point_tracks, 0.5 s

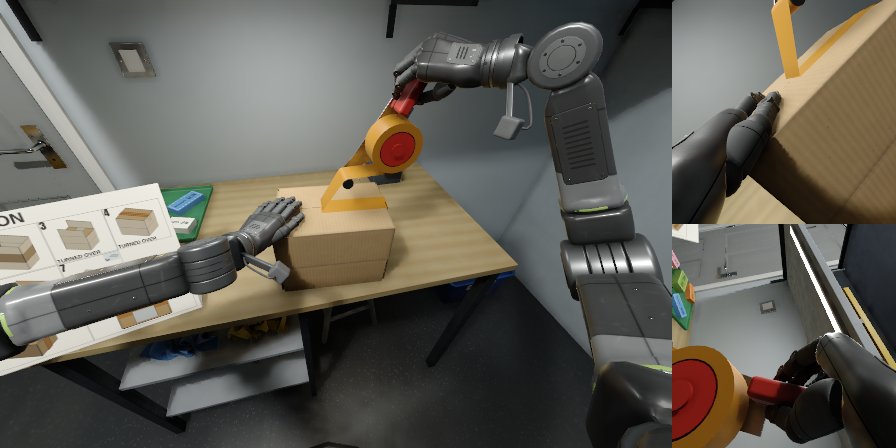R 131 -242 474, -30 -4 95, -88 -36 -30, 12, tips 17 30 124, 22 61 126, 4 55 123, -11 50 119, -27 57 109. L -122 45 587, 13 39 91, -28 90 -34, 28, tips 51 -105 74, 27 -143 96, 4 -153 102, -18 -145 97, -40 -123 85. Base. Head -15 38. Camera 558, 1 -75 -66
0: (452.7, 55.9, 0.360)
1: (411.8, 98.2, 0.479)
2: (397.9, 89.4, 0.469)
3: (0.017, 0.030, 0.124)
4: (0.022, 0.061, 0.126)
5: (0.004, 0.055, 0.123)
6: (-0.011, 0.050, 0.119)
7: (-0.027, 0.057, 0.109)
10: (262.6, 222.0, 0.478)
11: (279.0, 251.9, 0.579)
12: (286.3, 232.8, 0.595)
13: (0.051, -0.105, 0.074)
14: (0.027, -0.143, 0.096)
15: (0.004, -0.153, 0.102)
16: (-0.018, -0.145, 0.097)
17: (-0.040, -0.123, 0.085)
base: (0.000, 0.000, 0.000)
head: (-0.255, 0.671)

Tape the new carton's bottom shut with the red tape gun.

0: (494.1, 59.7, 0.370)
1: (436.5, 97.1, 0.484)
2: (429.6, 90.1, 0.477)
3: (0.016, 0.066, 0.108)
4: (0.019, 0.035, 0.114)
5: (0.005, 0.049, 0.120)
6: (-0.012, 0.051, 0.119)
10: (264.6, 225.2, 0.485)
11: (280.6, 252.9, 0.587)
12: (285.8, 240.1, 0.599)
14: (0.027, -0.140, 0.098)
15: (0.006, -0.146, 0.110)
16: (-0.018, -0.142, 0.100)
17: (-0.039, -0.123, 0.085)
head: (-0.255, 0.672)
